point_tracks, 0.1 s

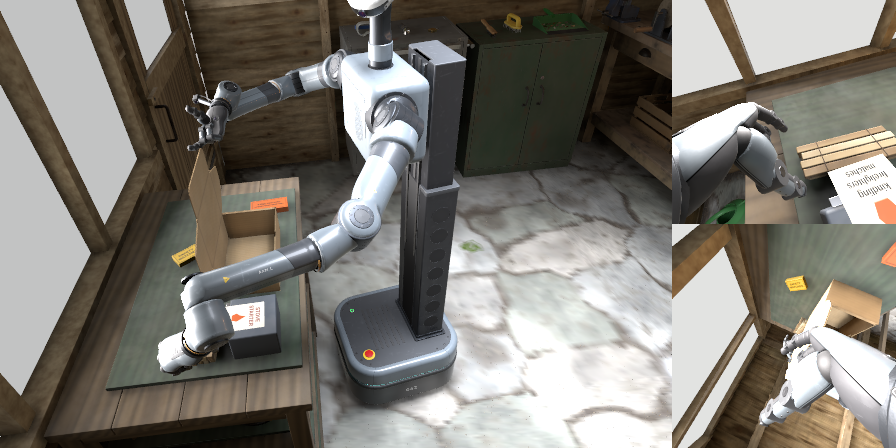R -394 -262 1260, -27 18 -95, 9 98 16, 60, tips 17 -6 124, 28 98 125, 6 44 75, -13 40 67. L -310 280 981, 9 45 89, 96 -26 4, 54, tips 17 1 123, 28 -94 125, 6 -44 75, -13 -40 67. Base. Camera 893, -7 -78 -62
0: (214.7, 128.8, 1.374)
1: (190.0, 113.1, 1.254)
2: (194.1, 142.6, 1.267)
3: (0.017, -0.006, 0.124)
4: (0.028, 0.098, 0.125)
5: (0.006, 0.044, 0.075)
6: (-0.013, 0.040, 0.067)
10: (167.5, 341.6, 0.874)
11: (207.3, 348.9, 0.983)
12: (173.7, 358.4, 0.980)
13: (0.017, 0.001, 0.123)
14: (0.028, -0.094, 0.125)
15: (0.006, -0.044, 0.075)
16: (-0.013, -0.040, 0.067)
base: (0.000, 0.000, 0.000)

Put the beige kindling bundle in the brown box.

0: (221.8, 132.0, 1.369)
1: (188.2, 113.7, 1.266)
2: (194.4, 141.6, 1.262)
10: (167.1, 341.7, 0.874)
11: (207.3, 349.1, 0.982)
12: (173.7, 358.6, 0.980)
13: (0.017, 0.002, 0.123)
